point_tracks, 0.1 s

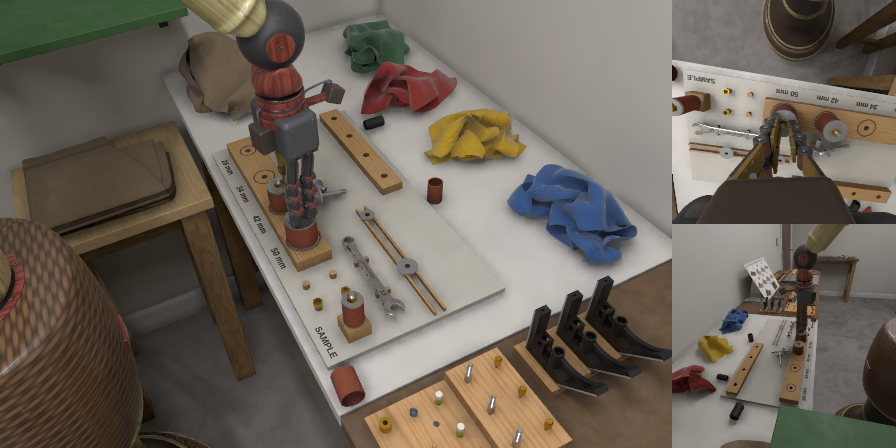R -58 -27 905, 7 72 69, -60 -52 61, 12. Base. Camera 705, -7 -72 -69
0: (286.7, 140.9, 0.822)
1: (302.8, 210.8, 0.895)
2: (291.2, 200.3, 0.914)
base: (0.000, 0.000, 0.000)

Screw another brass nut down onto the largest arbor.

0: (286.7, 141.1, 0.822)
1: (304.4, 212.4, 0.893)
2: (289.8, 199.2, 0.917)
